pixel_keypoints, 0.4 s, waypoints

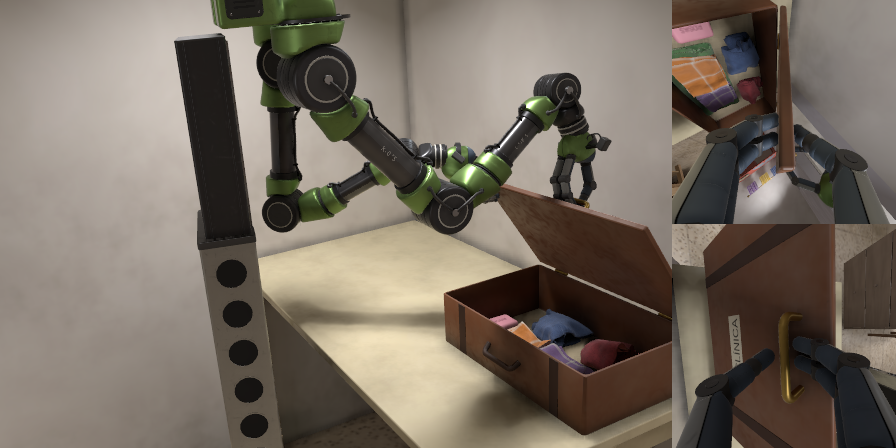R 503 -48 1413, -8 99 -8, -86 -11 -51, 20, tips 0 -19 145, 12 18 147, -12 18 147. L 381 -77 1590, 76 62 -19, 64 -76 10, 9, tips 0 14 145, 12 -12 147, -12 -11 146. Base. Camera 815, -9 -95 -31

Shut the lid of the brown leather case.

R738383500739468499730464502t500505500i500495500m500495500 L618404501661444500655454501t500489496i500510495m500509496 B500500500
